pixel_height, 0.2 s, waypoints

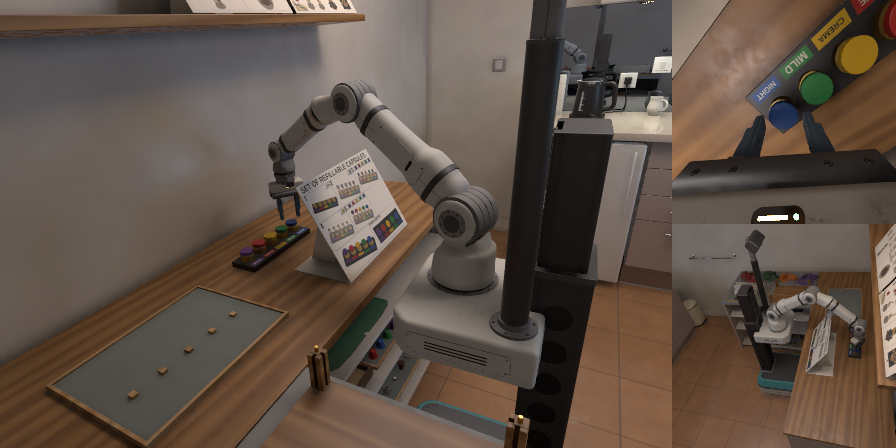R -201 545 1345, 0 100 0, -92 0 -38, 47. Base. Camera 625, -3 40 91, 100 8 0

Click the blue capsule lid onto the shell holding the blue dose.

R287203127500495500538
